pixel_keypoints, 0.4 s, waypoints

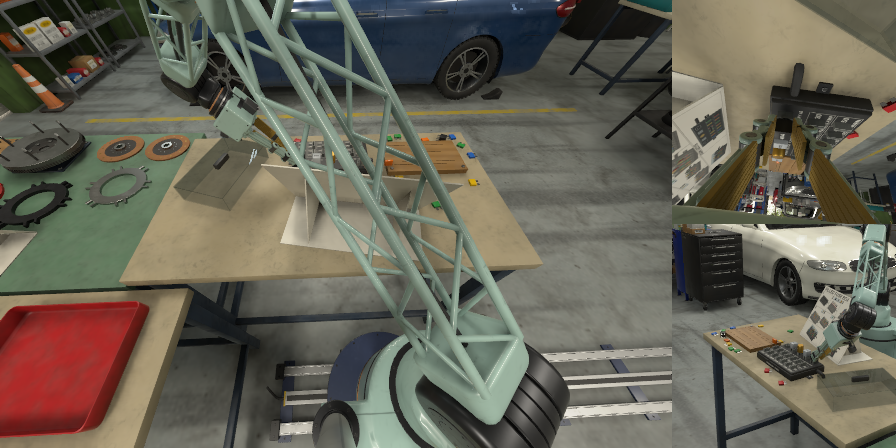R -154 -243 784, 69 40 61, -4 -81 58, 27. Camera 583, 0 -58 -82

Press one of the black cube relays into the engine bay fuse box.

R427368514456405518457395510
